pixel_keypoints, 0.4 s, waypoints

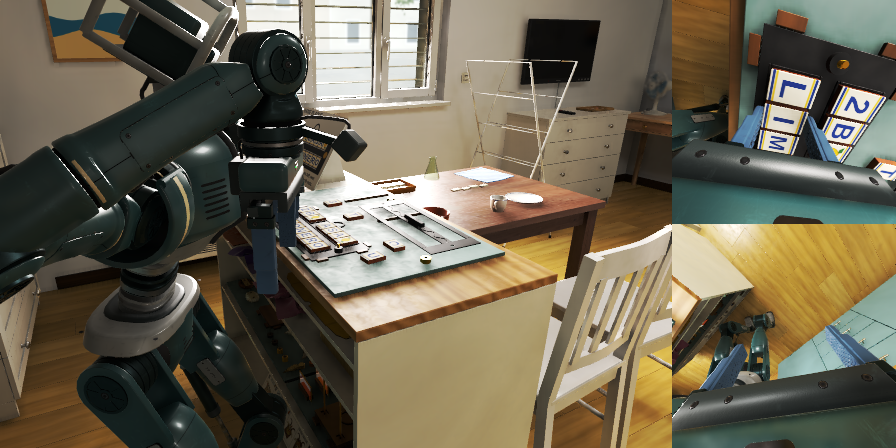R -65 38 536, 1 93 36, -8 35 -93, 110. L -154 -25 1446, 0 94 35, 90 -16 42, 55. Base. Camera 522, 0 -93 -36

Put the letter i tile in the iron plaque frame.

R437392500 L448431500463484502436490499 B500500500
